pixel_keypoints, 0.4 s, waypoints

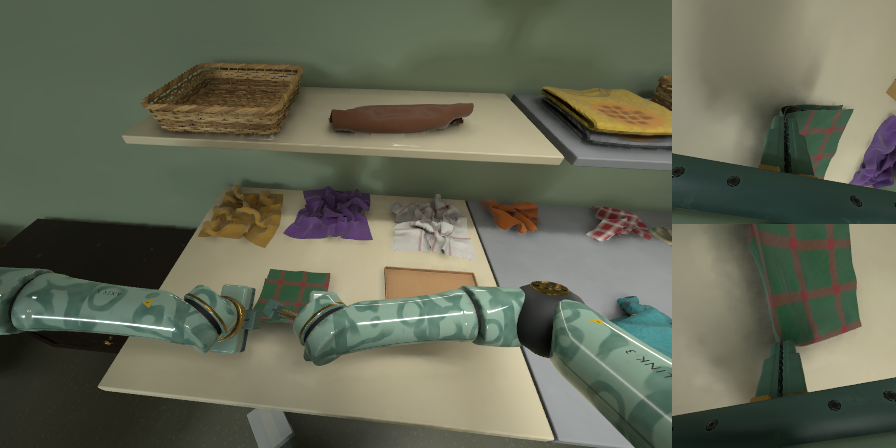R -41 208 554, -14 31 94, 8 -94 33, 2. L -180 200 565, 4 33 94, 9 -94 32, 3. Base. Head 6 46. Camera 1407, 0 -70 -72

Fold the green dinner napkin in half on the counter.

R484676497478676498479654500 L390665496416646500414668497
